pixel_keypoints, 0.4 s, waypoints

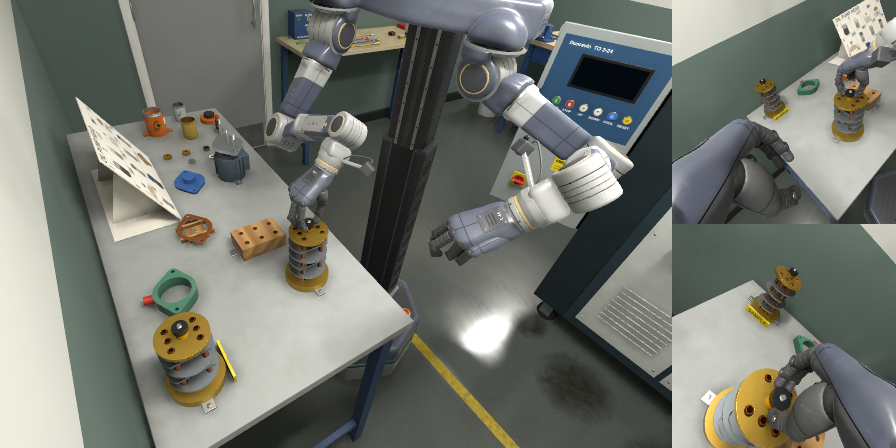R -66 -4 898, -8 75 66, -76 38 -53, 25, tips 15 26 125, 23 65 125, 7 67 126, -10 43 56, -22 42 50. L 210 41 680, -16 48 86, 97 -10 23, 28, tips 15 -25 125, 24 -68 126, 6 -69 126, -10 -40 66, -22 -39 60. Base. Camera 1613, 8 -75 -66

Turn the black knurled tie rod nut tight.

R474436500474485510470507491t500495500i500507500m500504499r500497507l500498506 L643483500624528501598534499t500500500i500500500m500500500r500500500l500500500 B500500500
